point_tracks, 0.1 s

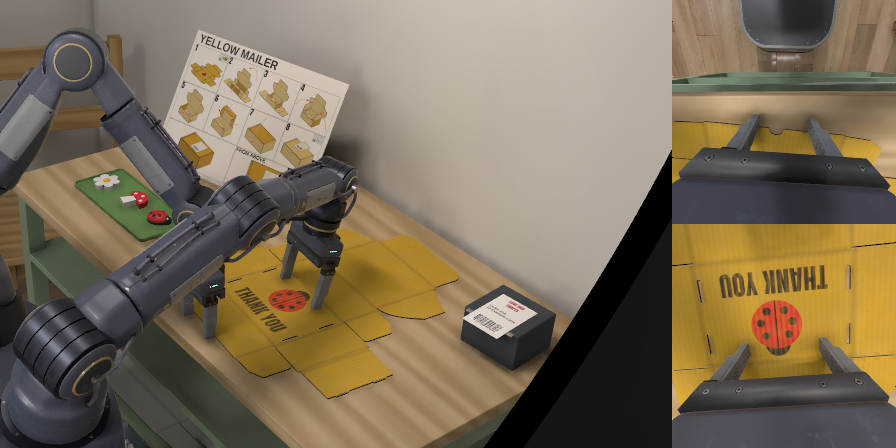R -64 118 2023, -27 89 38, -54 -46 70, 100. L -244 169 1922, -6 85 52, -56 -46 69, 70. Base. Camera 1161, 7 -86 -51
0: (317.4, 229.3, 1.978)
1: (317.6, 302.8, 1.981)
2: (284.1, 270.5, 2.065)
10: (196.9, 262.1, 1.860)
11: (185.4, 305.9, 1.953)
12: (209.6, 332.2, 1.891)
base: (0.000, 0.000, 0.000)

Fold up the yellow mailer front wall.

0: (315.9, 237.3, 1.986)
1: (316.0, 310.6, 1.988)
2: (282.4, 278.4, 2.072)
10: (199.8, 260.0, 1.865)
11: (188.3, 304.9, 1.956)
12: (212.6, 330.4, 1.893)
